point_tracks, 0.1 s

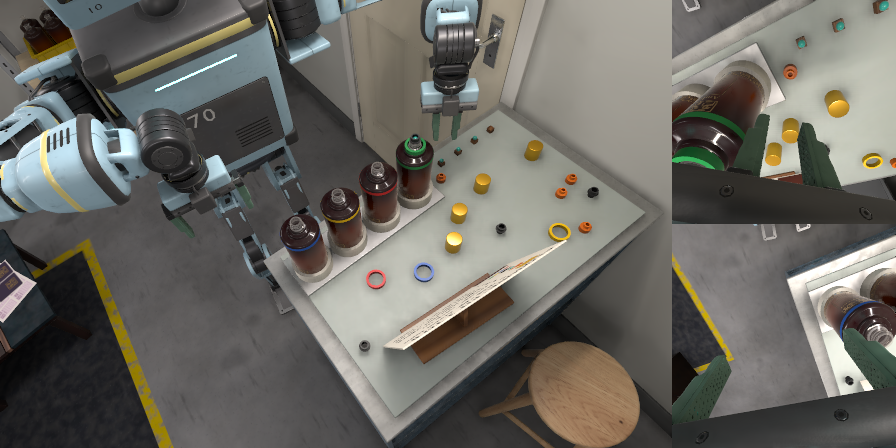R -219 -15 776, 14 50 85, 88 -46 13, 110. L 246 -204 935, 12 65 75, 99 -3 -13, 29. Base. Camera 910, -14 -51 -85
0: (189.7, 176.7, 0.674)
1: (185.7, 231.1, 0.768)
2: (249.3, 199.5, 0.785)
10: (448.5, 84.8, 0.845)
11: (455.2, 131.9, 0.932)
12: (432.9, 133.3, 0.938)
base: (0.000, 0.000, 0.000)

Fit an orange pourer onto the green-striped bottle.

0: (189.8, 176.6, 0.674)
1: (185.7, 231.0, 0.768)
2: (249.3, 199.4, 0.785)
10: (448.9, 100.5, 0.890)
11: (454.3, 146.8, 0.972)
12: (432.8, 145.9, 0.981)
